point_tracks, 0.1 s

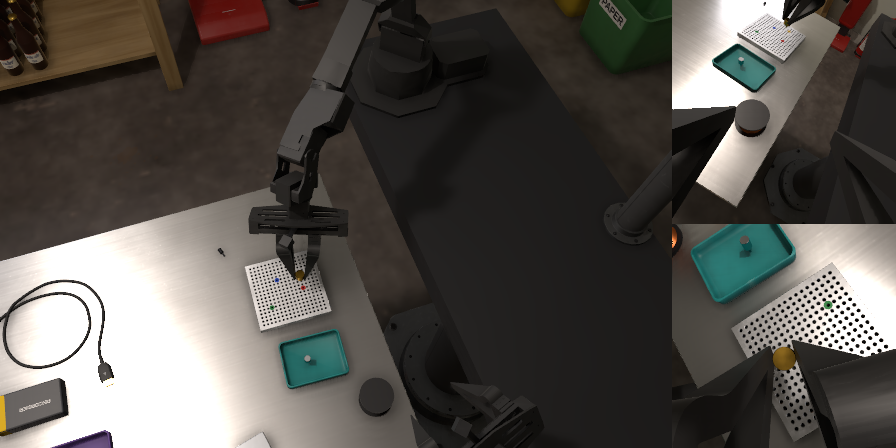R -58 75 922, -2 86 51, -100 -3 2, 14. L 131 234 733, -45 -27 85, 80 -54 25, 66. Camera 1755, 1 -49 -87
0: (297.8, 204.3, 0.862)
1: (309.6, 270.4, 0.922)
2: (288.4, 269.7, 0.923)
10: (503.5, 465.8, 0.631)
11: (462.8, 386.0, 0.744)
12: (411.8, 428.1, 0.723)

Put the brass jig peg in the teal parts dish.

0: (306.2, 224.8, 0.841)
1: (319.0, 290.9, 0.901)
2: (298.2, 291.0, 0.901)
10: (503.5, 465.9, 0.631)
11: (462.9, 386.1, 0.744)
12: (411.9, 428.1, 0.723)
